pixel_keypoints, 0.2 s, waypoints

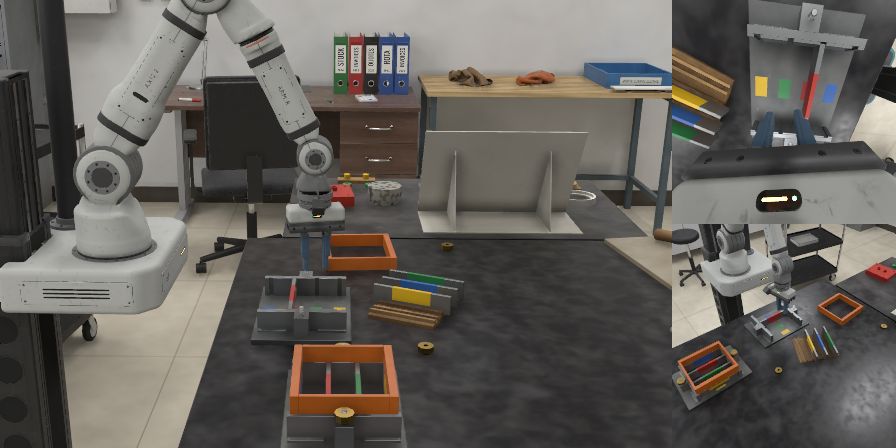R -41 79 1745, 0 95 30, -98 5 -17, 28. Base. Camera 719, 1 -95 -31

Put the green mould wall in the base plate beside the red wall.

R506463510516545513495549508
